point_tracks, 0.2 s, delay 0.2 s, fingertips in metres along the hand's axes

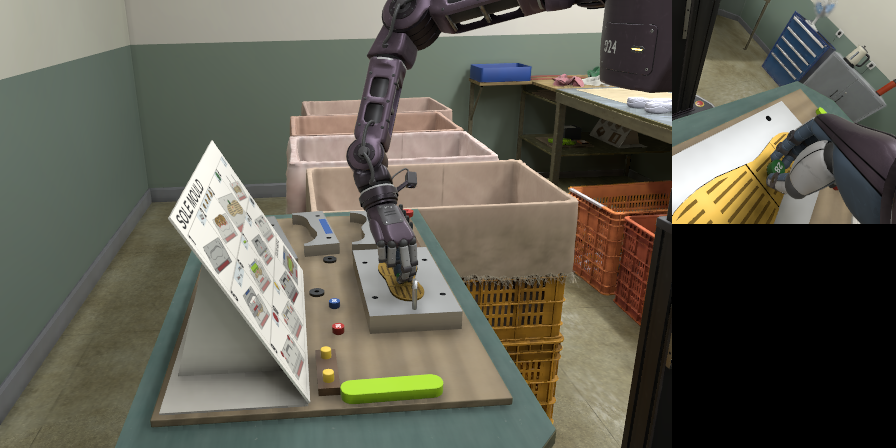R 109 82 1032, 7 94 33, 32 29 -90, 12, tips 12 25 105, 20 49 106, 5 50 105, -8 36 47, -18 35 43. Base. Camera 483, -2 -94 -34
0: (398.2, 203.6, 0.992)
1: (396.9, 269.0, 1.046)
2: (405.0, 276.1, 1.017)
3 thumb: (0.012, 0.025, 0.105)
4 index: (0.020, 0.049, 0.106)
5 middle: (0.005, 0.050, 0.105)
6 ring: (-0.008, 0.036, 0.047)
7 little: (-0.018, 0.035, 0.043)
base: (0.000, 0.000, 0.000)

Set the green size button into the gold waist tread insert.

0: (398.3, 203.9, 0.992)
1: (395.0, 267.6, 1.054)
2: (407.2, 278.2, 1.010)
3 thumb: (0.012, 0.016, 0.105)
4 index: (0.021, 0.062, 0.105)
5 middle: (0.005, 0.061, 0.105)
6 ring: (-0.008, 0.035, 0.050)
7 little: (-0.018, 0.034, 0.046)
